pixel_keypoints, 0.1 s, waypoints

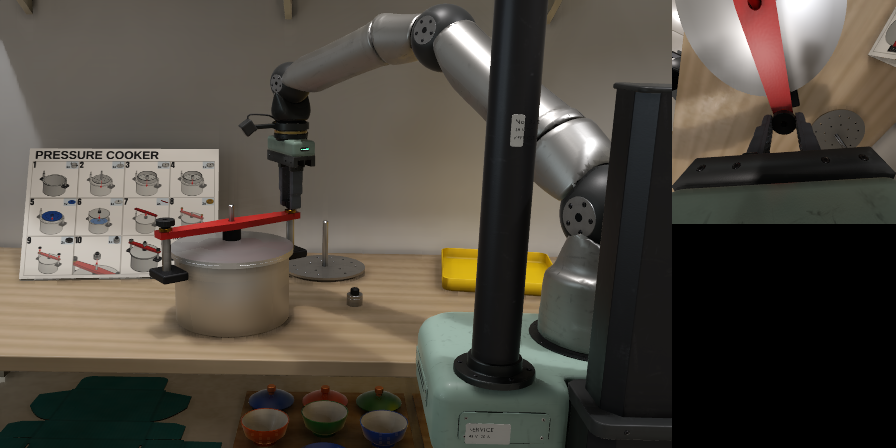R -88 -45 1423, -2 97 24, -51 -21 83, 30. Base. Camera 498, 2 -97 -23

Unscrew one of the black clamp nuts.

R454371500464465511444462489 B500500500
